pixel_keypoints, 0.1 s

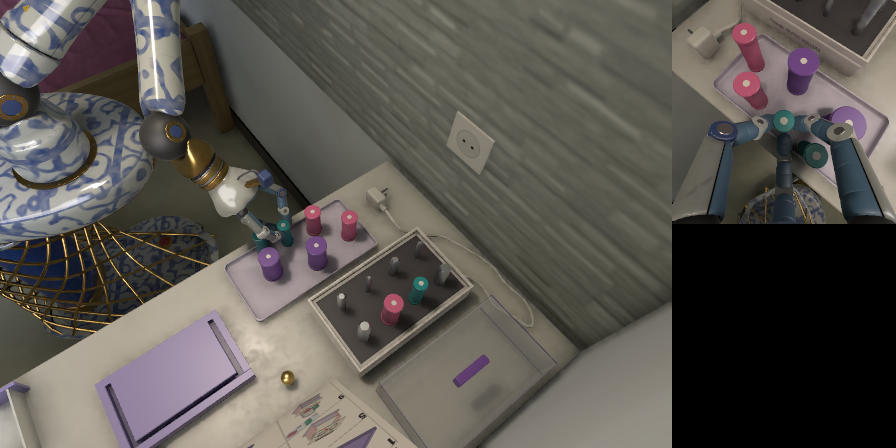R -107 5 806, 61 55 57, -62 78 -10, 17, tips 0 -19 146, 14 10 146, -12 7 144. Base. Camera 749, 0 -52 -85

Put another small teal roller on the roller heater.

R393441491445493491437506493t500504498i496495498m501500500 B500500500
